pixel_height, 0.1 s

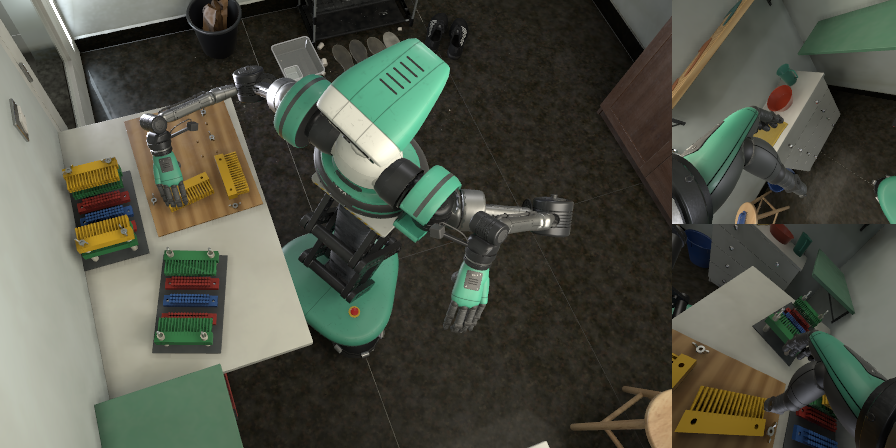R -357 1591 820, 2 100 -2, 30 -3 -95, 82, tips 15 -1 125, 21 95 126, 4 95 125, -13 96 122, -28 97 106. L 356 1284 392, -1 100 0, 19 1 98, 96, tips 15 12 123, 21 -106 124, 4 -106 125, -13 -107 122, -28 -104 102. Base. Camera 1766, 6 91 41, 100 -7 0

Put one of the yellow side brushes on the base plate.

R182175161501481502499t500500500i500500500m500500500r500500500l500500500 L451301482 B500500500
